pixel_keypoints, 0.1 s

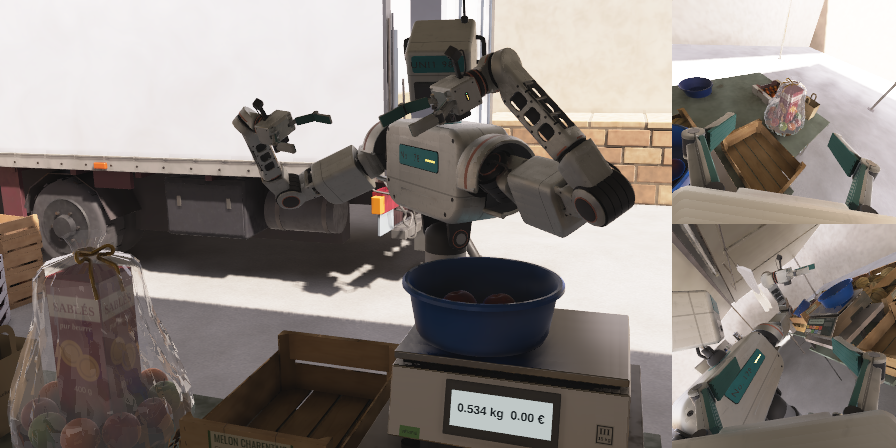R -63 -245 2009, 74 20 -64, -62 58 -53, 144. L 121 -198 1504, -86 47 -18, -33 -24 91, 144. Camera 657, -3 -97 -24

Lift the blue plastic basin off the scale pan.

R446357500496342501456389499 L603327483537365471584384478
